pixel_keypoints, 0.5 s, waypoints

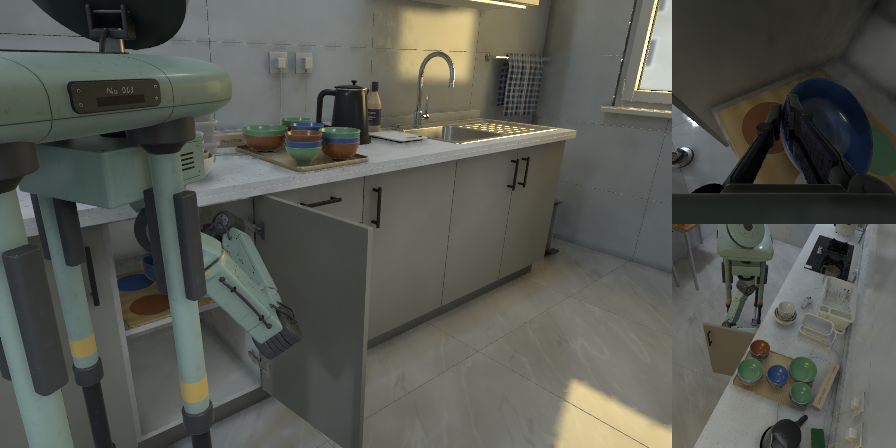R -503 123 1326, -84 48 24, -4 -49 87, 6. Base. Camera 1150, 2 -94 -34

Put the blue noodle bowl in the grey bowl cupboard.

R321534524296566540298561533 B500500500
